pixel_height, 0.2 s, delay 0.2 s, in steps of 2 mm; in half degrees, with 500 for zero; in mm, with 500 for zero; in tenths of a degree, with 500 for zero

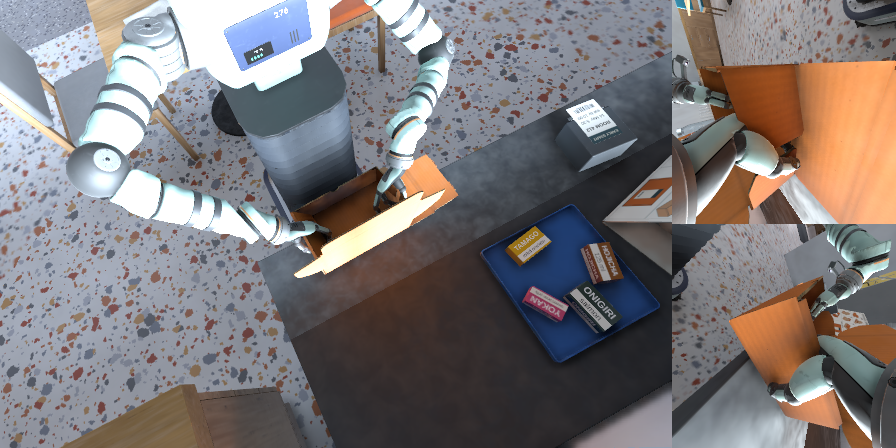R -164 884 304, 18 92 -35, 88 1 48, 37, tips 13 27 104, 17 76 105, 4 77 105. L 57 884 405, 41 72 -56, 91 -27 32, 20, tips 13 -28 105, 18 -39 97, 3 -84 104. Base. Camera 1682, -11 92 38, 99 12 0

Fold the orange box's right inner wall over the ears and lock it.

R313246402517500507485t505523491i499484500m500493499 L399207396501502498485t499487496i499507496m508487498 B500500500
